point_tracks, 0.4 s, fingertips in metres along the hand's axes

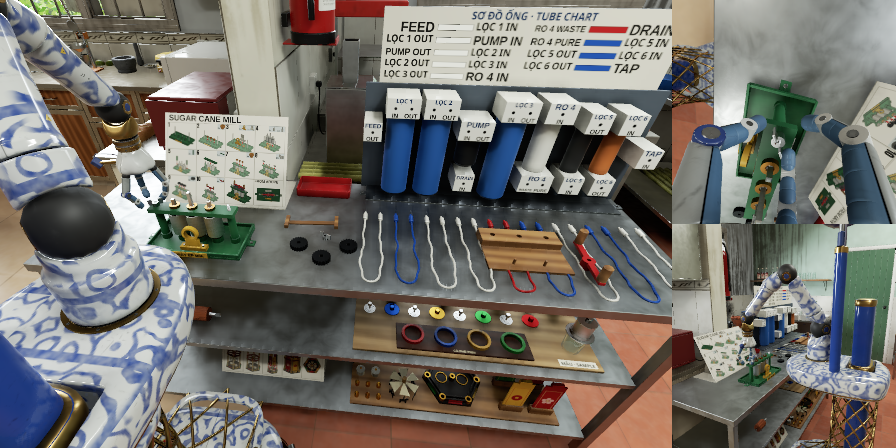R -519 -73 954, 1 80 60, 36 -56 74, 46, tips 0 -31 147, 27 15 147, -23 20 147. Base. Camera 649, 0 -80 -59
0: (132.6, 157.3, 0.881)
1: (139.0, 202.9, 0.929)
2: (157.2, 190.9, 0.978)
3 thumb: (0.000, -0.031, 0.147)
4 index: (0.027, 0.015, 0.147)
5 middle: (-0.023, 0.020, 0.147)
base: (0.000, 0.000, 0.000)

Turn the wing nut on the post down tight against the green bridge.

0: (132.3, 159.0, 0.875)
1: (138.1, 205.3, 0.921)
2: (157.6, 192.3, 0.973)
3 thumb: (0.000, -0.032, 0.147)
4 index: (0.027, 0.016, 0.147)
5 middle: (-0.029, 0.022, 0.147)
